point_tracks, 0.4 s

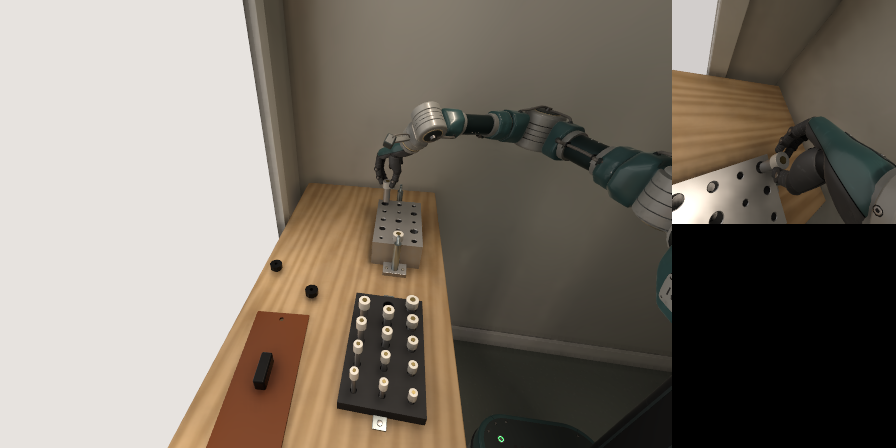R 149 -123 912, 3 80 59, -55 -48 68, 19, tips 15 29 124, 24 63 125, 6 64 125, -10 42 56, -22 42 51. Base. Camera 1439, -1 -81 -59
0: (390.0, 140.5, 0.840)
1: (391.3, 183.1, 0.898)
2: (382.3, 177.8, 0.925)
3: (0.015, 0.029, 0.124)
4: (0.024, 0.063, 0.125)
5: (0.006, 0.064, 0.125)
6: (-0.010, 0.042, 0.056)
7: (-0.022, 0.042, 0.051)
base: (0.000, 0.000, 0.000)

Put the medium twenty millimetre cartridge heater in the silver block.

0: (388.8, 143.6, 0.845)
1: (388.5, 184.8, 0.908)
2: (383.0, 181.4, 0.924)
3: (0.017, 0.047, 0.119)
4: (0.022, 0.054, 0.122)
5: (0.006, 0.055, 0.122)
6: (-0.010, 0.042, 0.057)
7: (-0.021, 0.041, 0.052)
